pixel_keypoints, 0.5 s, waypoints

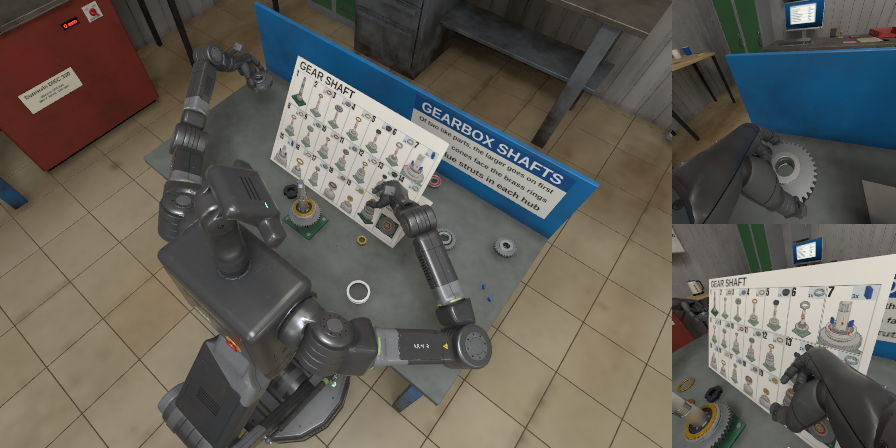R 107 -78 1149, -65 10 76, 42 -78 46, 18, tips 15 24 124, 15 70 125, 6 44 74, -10 40 66, -22 39 59. L -275 -518 1430, 50 50 70, -15 85 -50, 59, tips 14 4 125, 14 -96 126, 6 -45 63, -10 -42 56, -22 -42 51. Base. Camera 1924, -1 -51 -86

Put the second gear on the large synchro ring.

R568449499532468498539450501t500500500i500500500m500500500r500500500l500501500 L385225415401284415413267409t503455499i504546497m500500500r500501501l501500500 B499500500
